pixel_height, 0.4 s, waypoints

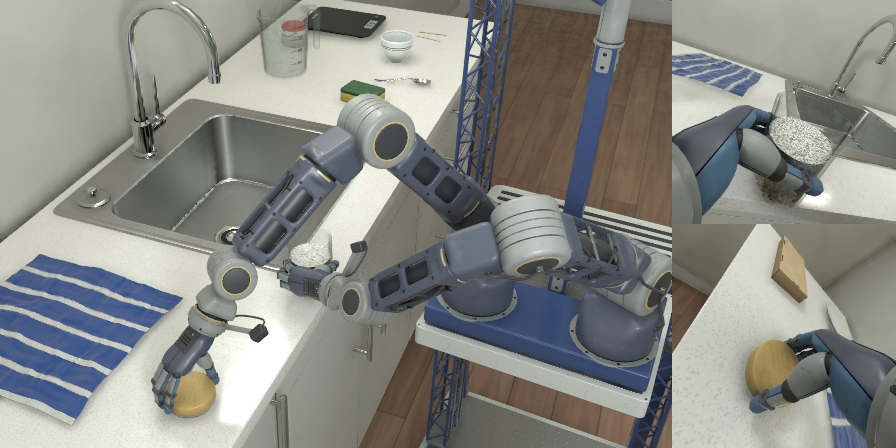R -234 995 928, 0 100 0, -75 0 -66, 78, tips 13 -6 104, 18 85 105, 3 84 105, -11 80 102. L -51 961 1220, -1 37 93, 100 0 1, 78, tips 15 13 102, 17 -79 107, 3 -78 105, -11 -77 102. Camera 1019, 0 58 82, 100 0 0

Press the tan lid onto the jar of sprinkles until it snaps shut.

R192363076500518499485t499547497i499473502m501481499r502492500 L306265057500500500484t497471503i500520501m500513498r501506500
